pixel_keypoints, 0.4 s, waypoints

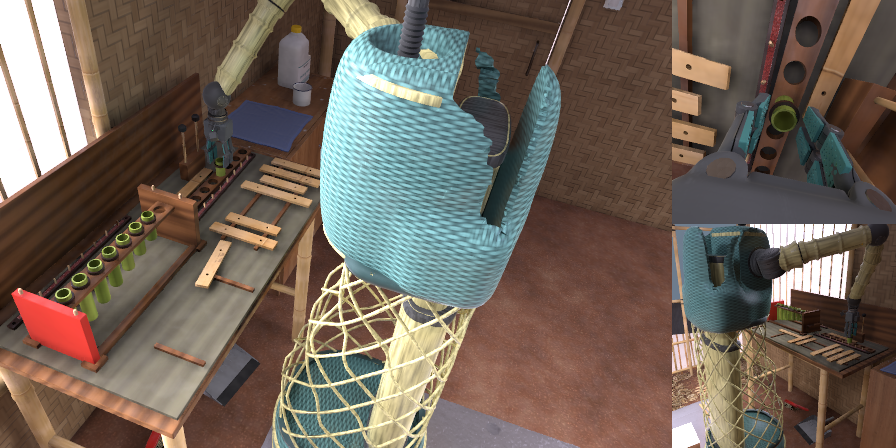R -397 -227 1760, -10 76 64, -94 -28 19, 47. Base. Camera 1084, 10 -76 -64

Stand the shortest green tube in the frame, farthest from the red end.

R382354500390403501378397499 B500500500
